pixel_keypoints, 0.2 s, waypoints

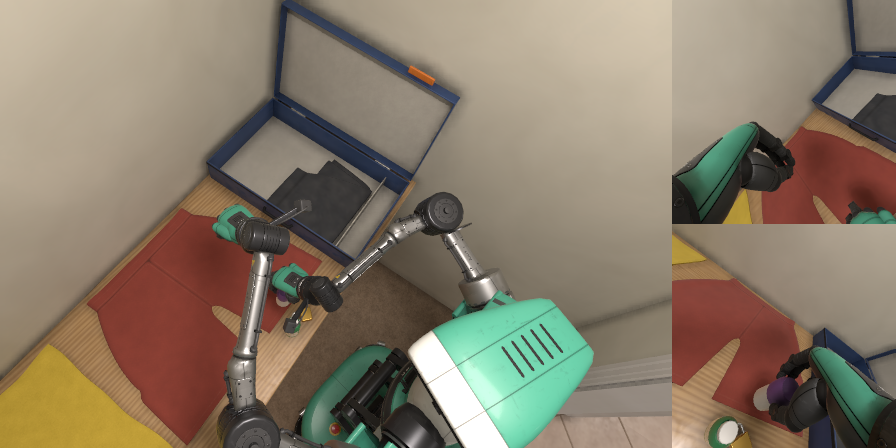R -140 184 1092, -15 42 89, -77 -61 16, 33, tips 15 21 124, 24 68 125, 5 69 125, -10 42 56, -22 42 51. L -205 24 910, -14 42 90, 66 71 -23, 0, tips 15 -42 124, 23 -51 125, 6 -50 125, -10 -41 60, -21 -41 54. Base. Camera 1265, 14 -43 -89

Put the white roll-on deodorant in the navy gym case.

R462560518464589517455574516t502527492i498487496m500487495r500500500l500500500 L404479500411522499404508501t500496499i500501500m500502500r500500500l501500500 B500500500
